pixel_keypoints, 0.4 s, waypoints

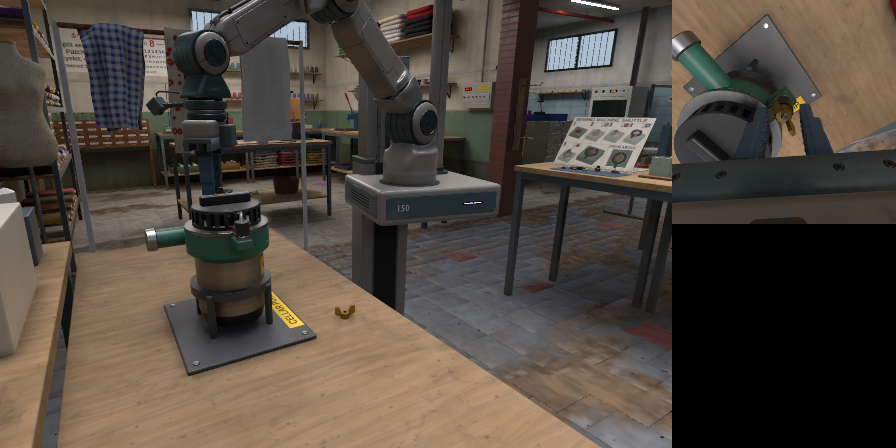R -218 -59 735, 0 96 27, 3 -27 96, 30. Base. Camera 355, -1 -96 -27

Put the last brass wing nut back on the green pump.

R383310478386422478391414479 B500500500
